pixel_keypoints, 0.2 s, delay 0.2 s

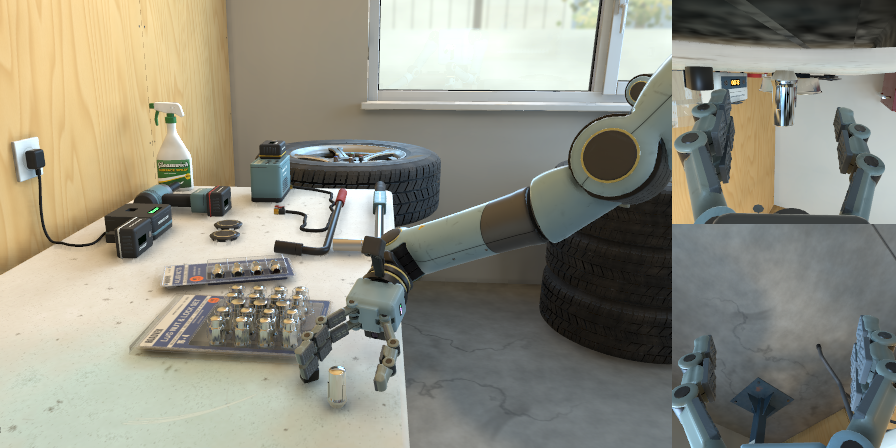R 630 -49 1197, 0 96 28, -76 18 -62, 104. L 5 177 661, -41 56 -72, 90 12 -42, 82. Camera 1135, 0 -96 -28

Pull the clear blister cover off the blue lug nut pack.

R800381500 L538572484543683482463656481
